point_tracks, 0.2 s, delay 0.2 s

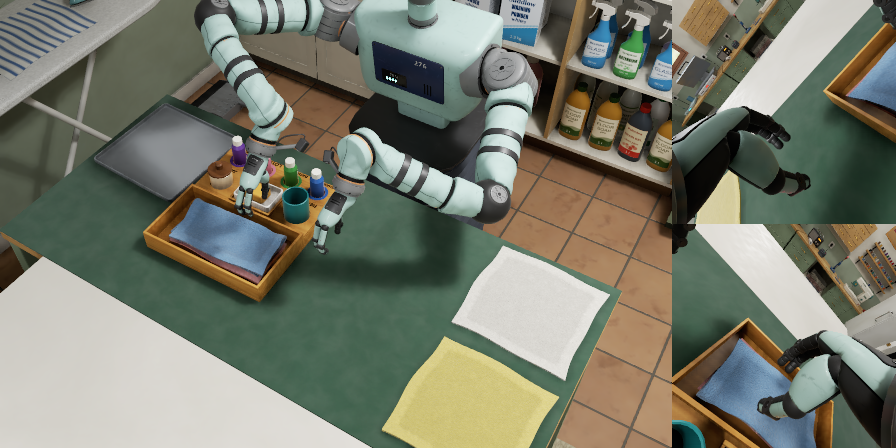R -172 -44 1648, 2 67 74, -54 63 -55, 45, tips 12 11 105, 18 68 105, 4 68 105. L -13 30 1577, 2 67 74, 54 -63 56, 45, tips 12 -11 105, 18 -68 105, 4 -68 105. Base. Camera 1333, -2 -67 -74
0: (249.6, 161.9, 1.559)
1: (264.3, 193.3, 1.666)
2: (246.4, 211.8, 1.630)
3: (0.012, 0.011, 0.105)
4: (0.018, 0.068, 0.105)
5: (0.004, 0.068, 0.105)
10: (327.4, 197.1, 1.488)
11: (337.2, 227.7, 1.595)
12: (320.1, 247.6, 1.559)
13: (0.012, -0.011, 0.105)
14: (0.018, -0.068, 0.105)
15: (0.004, -0.068, 0.105)
base: (0.000, 0.000, 0.000)

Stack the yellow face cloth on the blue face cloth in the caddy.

0: (249.7, 162.1, 1.559)
1: (264.4, 193.3, 1.666)
2: (246.5, 211.9, 1.630)
3: (0.012, 0.010, 0.105)
10: (327.6, 197.3, 1.488)
11: (337.4, 227.6, 1.595)
12: (320.1, 247.8, 1.559)
13: (0.012, -0.010, 0.105)
15: (0.004, -0.069, 0.105)
base: (-0.002, 0.121, -0.002)
